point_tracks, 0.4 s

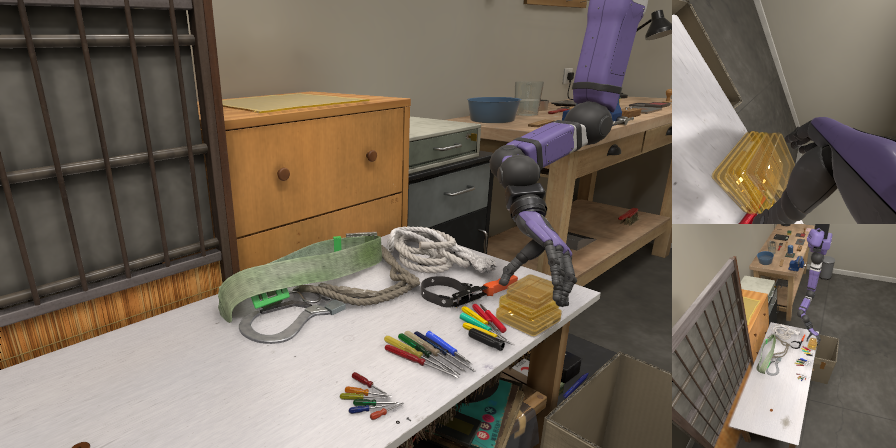R 353 117 860, -42 91 -6, 59 22 -77, 93, tips 15 -10 122, 21 104 119, 4 105 123, -13 105 120, -29 101 98. Base. Camera 473, -3 -94 -34
0: (558.7, 227.6, 0.867)
1: (505.0, 278.4, 0.904)
2: (562.7, 299.3, 0.816)
3: (0.015, -0.010, 0.122)
4: (0.021, 0.104, 0.119)
5: (0.004, 0.105, 0.123)
6: (-0.013, 0.105, 0.120)
7: (-0.029, 0.101, 0.098)
base: (0.000, 0.000, 0.000)

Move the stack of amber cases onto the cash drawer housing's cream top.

0: (546.7, 222.9, 0.836)
1: (503.5, 277.9, 0.901)
2: (561.4, 299.6, 0.815)
5: (0.004, 0.106, 0.123)
7: (-0.029, 0.102, 0.098)
